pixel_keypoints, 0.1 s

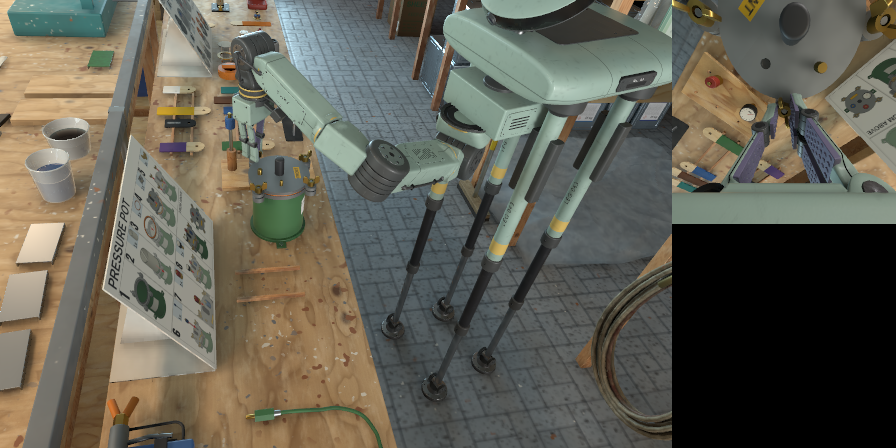R -195 -176 1193, -10 73 67, -57 51 -64, 15. Base. Camera 879, 10 -73 -67

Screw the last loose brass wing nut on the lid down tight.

R417321500427379508410397491
